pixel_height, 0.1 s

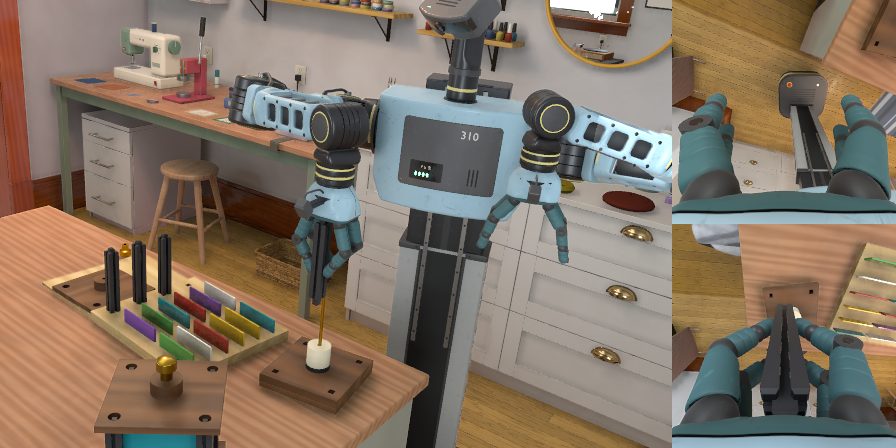R 23 463 1015, -1 100 0, -85 -1 52, 13, tips 19 -14 130, 19 16 131, -19 6 127, -19 -5 127. L 349 435 1089, 0 100 0, -96 0 29, 112, tips 19 66 131, 19 -66 131, -19 -66 131, -19 66 131. Base. Camera 712, 3 36 93, 100 -8 0

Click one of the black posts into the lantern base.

R340292201499496499487t500515493i500475488m500486493r500514493 L522243277 B500500500
